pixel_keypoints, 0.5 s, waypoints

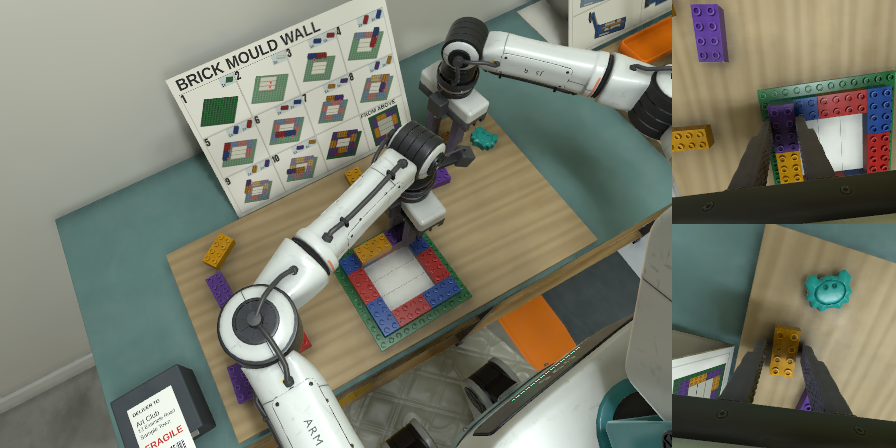R 219 -171 943, 7 43 90, 57 72 -39, 45. L 122 11 836, 6 42 90, 50 77 -39, 30. Base. Camera 834, -6 -42 -90

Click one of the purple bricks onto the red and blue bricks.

R613319500601372491607381509 L570461499575528495555487502 B500500500
